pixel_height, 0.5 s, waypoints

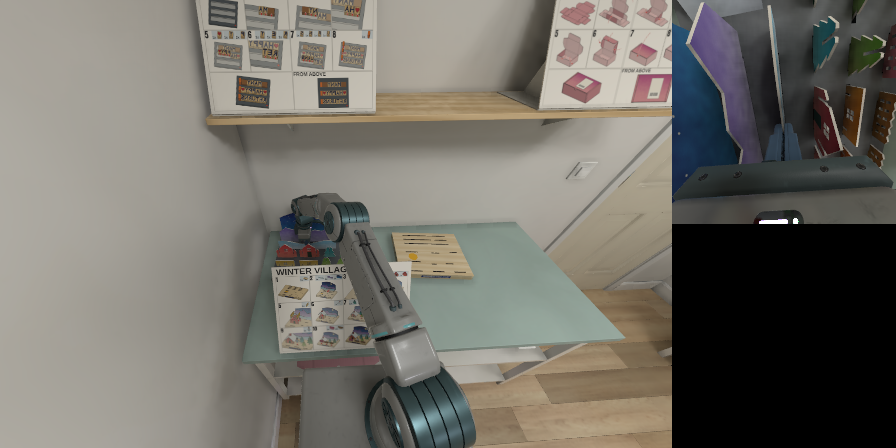R -130 764 684, 0 100 0, 0 0 -100, 2. Base. Head -3 43. Camera 810, 0 68 73, 100 0 0

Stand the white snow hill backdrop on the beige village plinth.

R307244046500500500498 B500500500
